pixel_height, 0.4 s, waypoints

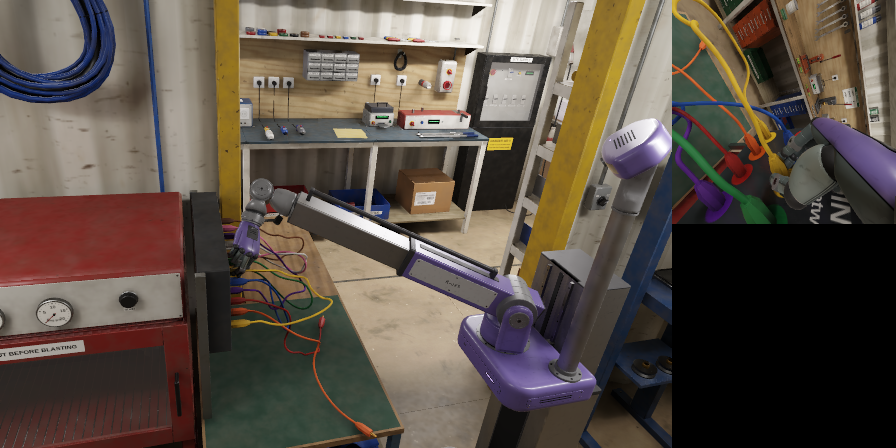R -220 766 1195, -48 87 -9, 30 7 -95, 14, tips 16 33 121, 22 63 123, 6 62 123, -8 29 64, -17 31 56. Base. Camera 1157, 3 45 89, 100 -8 0

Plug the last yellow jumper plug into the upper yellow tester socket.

R236269390500501500486t506544471i498473490m498474486r500500499l501500501 B500500500
